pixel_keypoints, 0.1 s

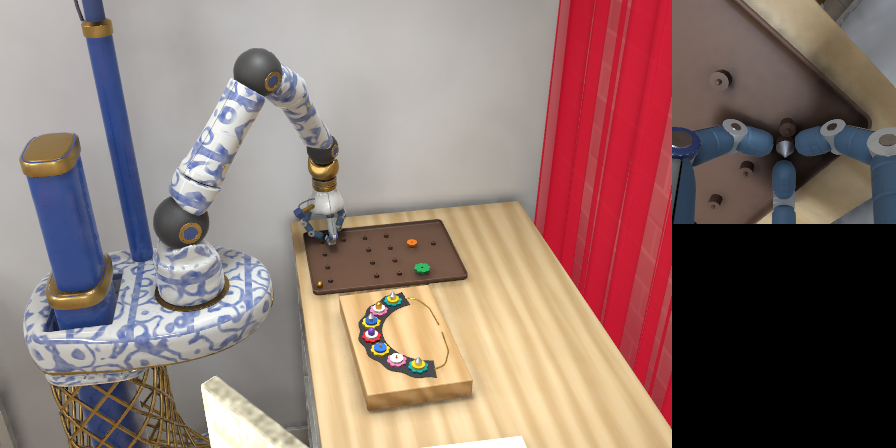R -21 37 1916, 4 85 52, -29 -49 82, 20, tips 0 -18 132, 15 9 133, -15 9 133. Base. Camera 1871, -4 -86 -52

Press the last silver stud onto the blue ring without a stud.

R488459500493525502488515498t500504501i496497500m504498500 B500500500
